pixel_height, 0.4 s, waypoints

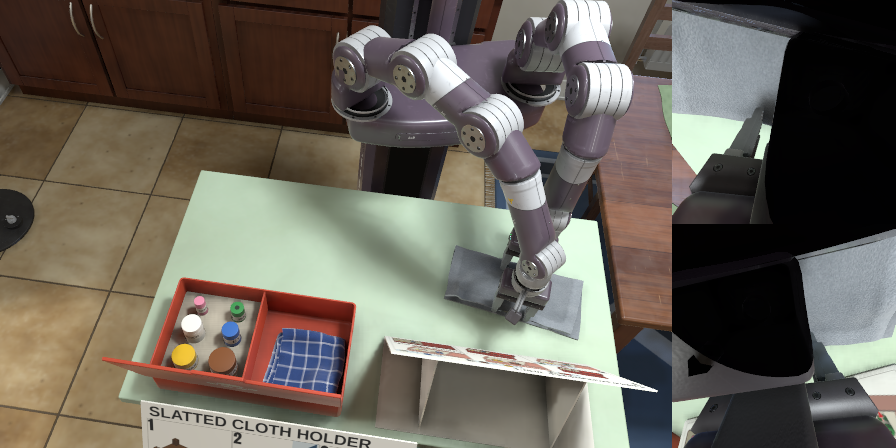R 414 1136 594, 2 100 5, 95 -1 -32, 58. L 451 1136 702, 2 100 7, -95 0 31, 58. Base. Camera 1155, 2 81 58, 100 -3 0

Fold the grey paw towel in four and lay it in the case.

R510309016500500500487 L518266016500500500487 B500500500
